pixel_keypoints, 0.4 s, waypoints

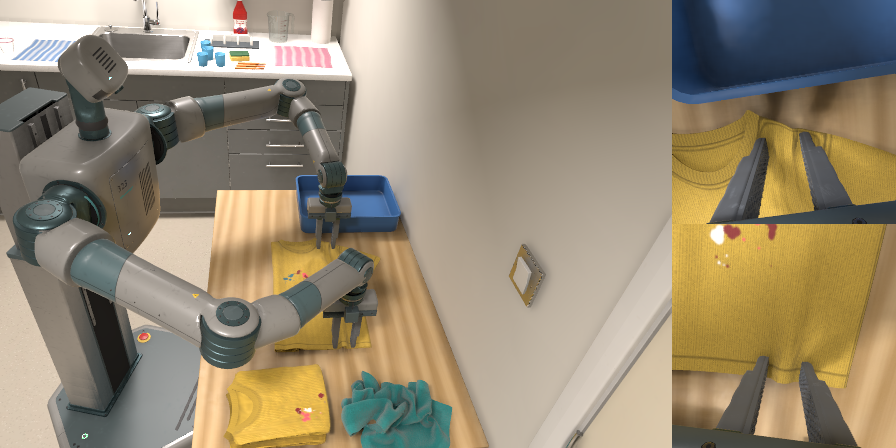R 20 302 1264, -8 79 60, 99 -1 15, 35. L -32 64 1570, -8 79 60, 99 -1 15, 35. Base. Camera 1798, 8 -79 -61

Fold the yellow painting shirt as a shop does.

R508627500496675501512674500 L490484500493529500480529501
